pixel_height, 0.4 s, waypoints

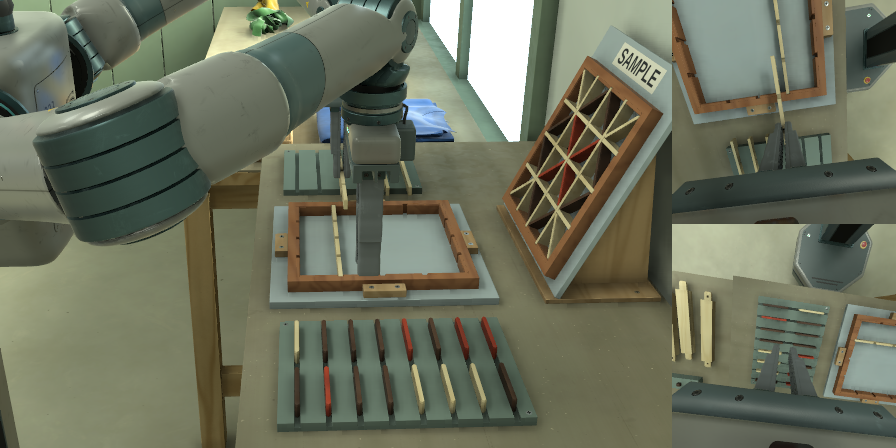R 38 446 840, 0 100 0, -4 0 100, 18. L 12 544 1351, 0 100 1, -100 0 -5, 5. Camera 602, 0 43 90, 100 0 0

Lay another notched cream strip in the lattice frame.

R367258156500500500500 L367204055499500500495
